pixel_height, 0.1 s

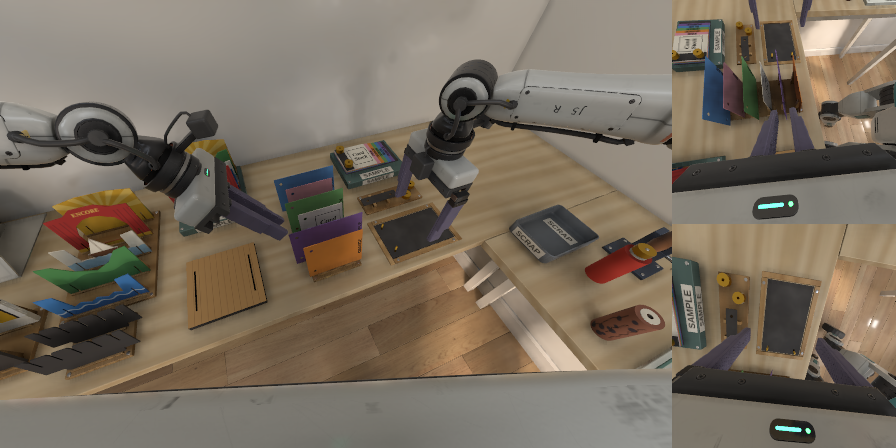R 178 418 338, 0 100 0, 36 0 -93, 122. L -109 367 262, 58 81 9, 34 -14 -93, 22. Base. Head -2 54. Camera 503, 0 81 59, 100 0 0

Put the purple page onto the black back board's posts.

R415211085 L277226134500499500500 B500500500
